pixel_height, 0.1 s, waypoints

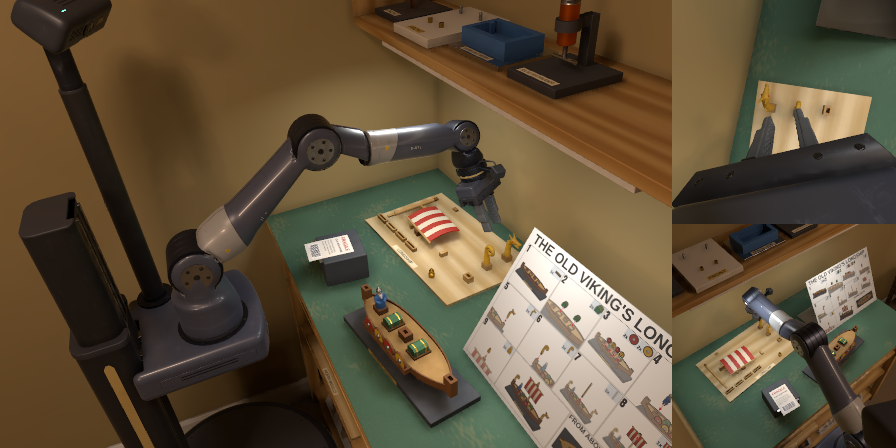R 279 757 1068, 29 93 -24, -65 1 -76, 30. Base. Camera 891, -7 56 83, 99 12 0

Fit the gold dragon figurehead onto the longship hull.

R501229093499496497500 B500500500
